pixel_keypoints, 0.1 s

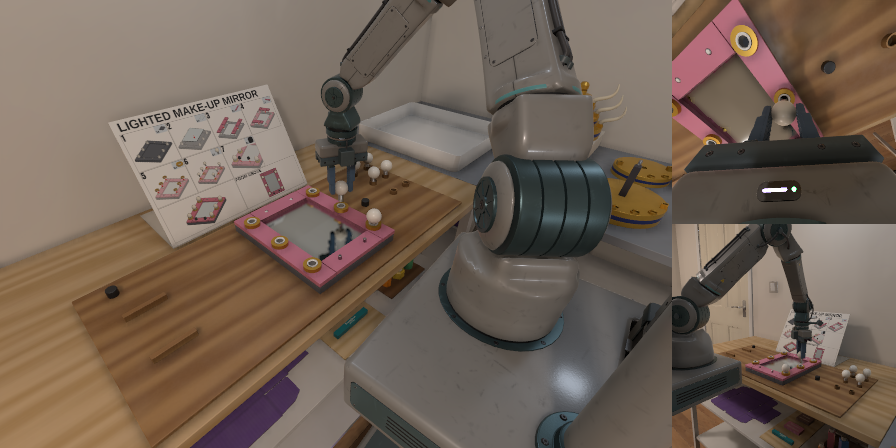R 12 -89 855, 0 81 59, 95 -18 25, 34. Base. Camera 534, 0 -81 -59

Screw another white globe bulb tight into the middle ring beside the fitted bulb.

R505376501495448501512443501
